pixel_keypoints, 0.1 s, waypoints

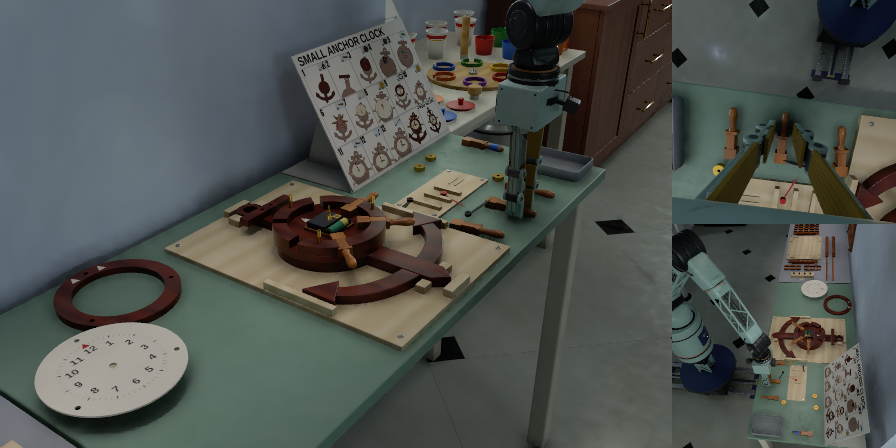R 354 -46 1452, 2 89 46, -60 38 -70, 34. Base. Camera 657, -1 -89 -46

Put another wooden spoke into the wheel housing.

R688378501688458501676472501 B500500500
